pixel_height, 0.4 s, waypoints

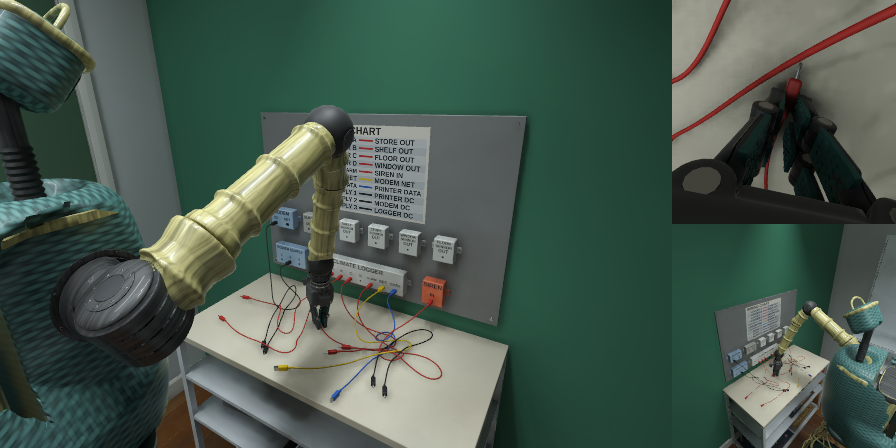R -74 746 1112, -5 99 10, 91 0 41, 11. Camera 766, -1 34 94, 100 2 0

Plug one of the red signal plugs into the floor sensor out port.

R319320022500501500489
